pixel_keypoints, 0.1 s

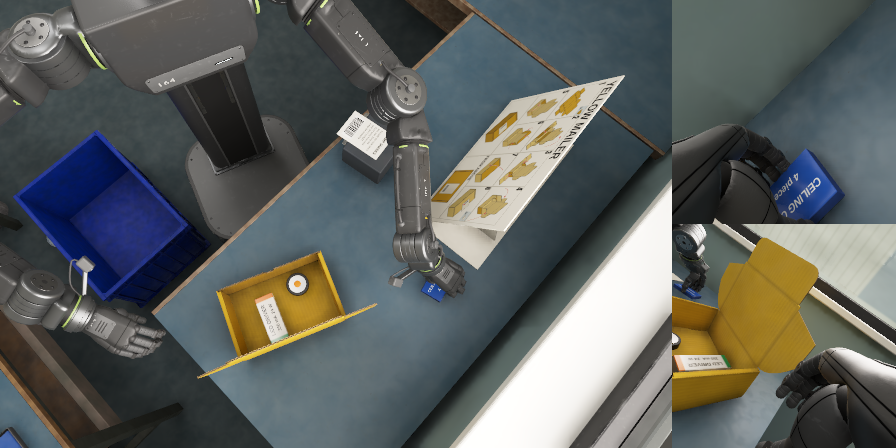R -356 198 858, 32 27 91, 80 44 -41, 40, tips 12 13 105, 18 66 105, 3 66 106, -10 66 102, -23 67 92. L 236 136 1030, 5 18 98, -83 -54 14, 45, tips 14 -10 105, 18 -68 106, 3 -68 105, -11 -65 102, -23 -65 92. Base. Camera 1045, 1 -26 -96

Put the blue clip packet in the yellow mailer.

R265646500t500499500m500500500r500500500l500500500 L615579466595575469614593471t500481497i500513498m500507499r500503500l500502500 B500500500
